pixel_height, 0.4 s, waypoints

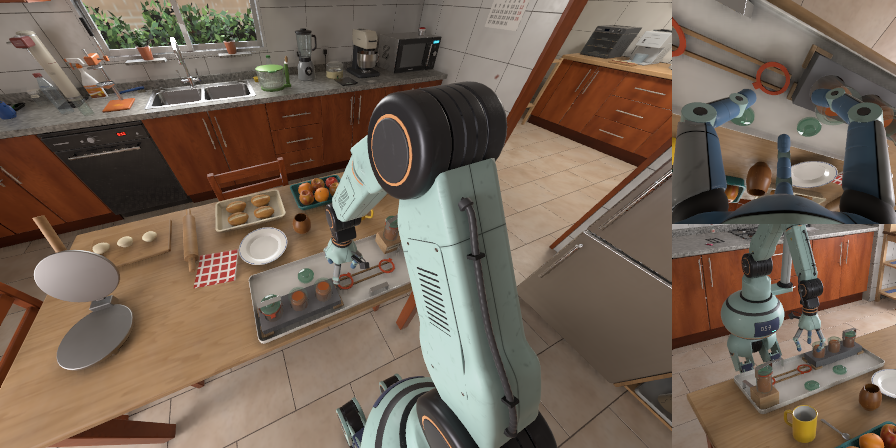R 15 646 410, -1 100 1, -96 -1 -27, 71, tips 0 -44 147, 38 22 147, -38 22 147. Base. Camera 763, 0 72 69, 100 0 0

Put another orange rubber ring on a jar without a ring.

R345276046500485500502t500499500i501500500m499500500 B500500500
